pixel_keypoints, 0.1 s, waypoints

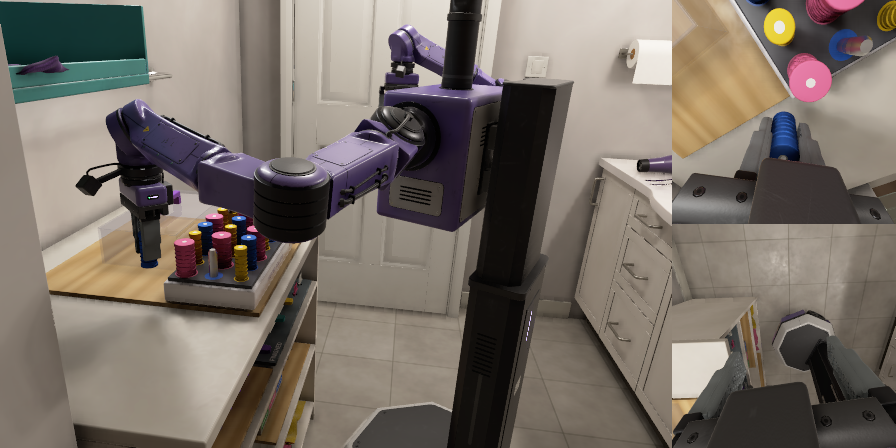R 189 -326 1499, -4 94 34, 100 3 2, 94. L -328 43 868, -5 94 35, 63 30 -72, 28. Camera 1266, 4 -94 -34

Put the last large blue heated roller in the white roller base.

R565275500543336500580338500 L323415473334524478325512471
